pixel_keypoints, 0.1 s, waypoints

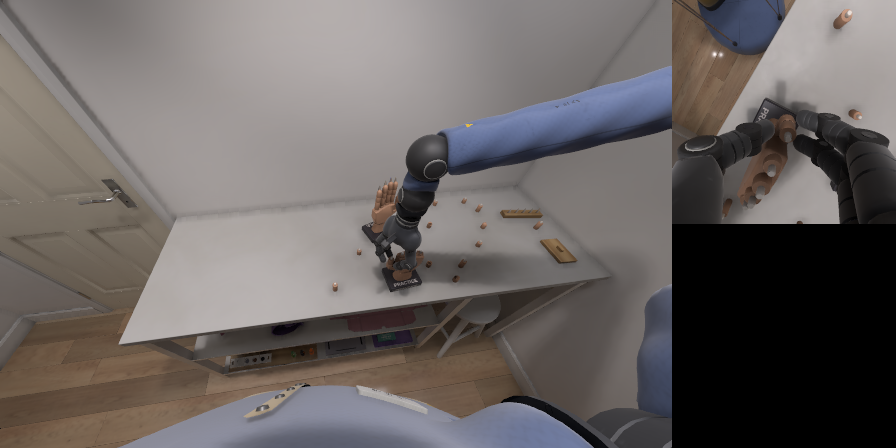R 178 114 708, -2 68 73, -62 -59 53, 22, tips 0 -22 176, 15 23 178, -15 22 178. Base. Camera 1607, 0 -67 -75

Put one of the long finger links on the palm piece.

R569502454565550456553534465t500499500i500499500m500500500 B500500500
